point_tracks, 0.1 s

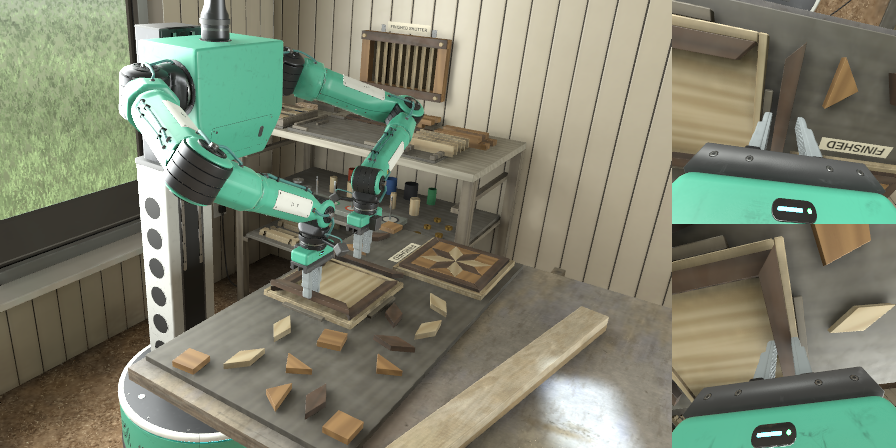R -61 160 1477, -5 92 39, -56 30 -77, 22. L 72 75 1704, -6 92 39, 56 -29 77, 35. Base. Camera 1511, 5 -92 -39
0: (311.8, 244.2, 1.430)
1: (315.0, 285.9, 1.493)
2: (304.7, 292.6, 1.460)
10: (364.1, 210.0, 1.658)
11: (366.0, 246.8, 1.726)
12: (355.5, 253.2, 1.683)
base: (0.000, 0.000, 0.000)

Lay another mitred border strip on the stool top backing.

0: (312.0, 245.0, 1.431)
1: (314.6, 287.0, 1.492)
2: (305.6, 292.8, 1.464)
10: (364.1, 210.0, 1.658)
11: (366.1, 246.8, 1.726)
12: (355.5, 253.2, 1.683)
